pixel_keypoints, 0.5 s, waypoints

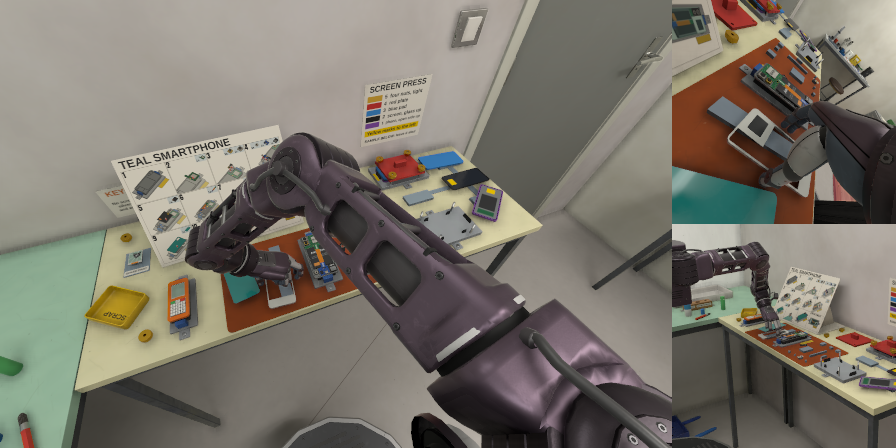R -130 122 642, 0 63 77, 96 -21 18, 67, tips 12 -1 105, 20 79 105, 5 79 105, -8 34 56, -17 33 50. Base. Head -20 49. Camera 579, 0 -66 -75

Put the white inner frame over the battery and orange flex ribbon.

R434533502426584503459571501t500504500i500495500m500495500r500500500l499500500 B500500500
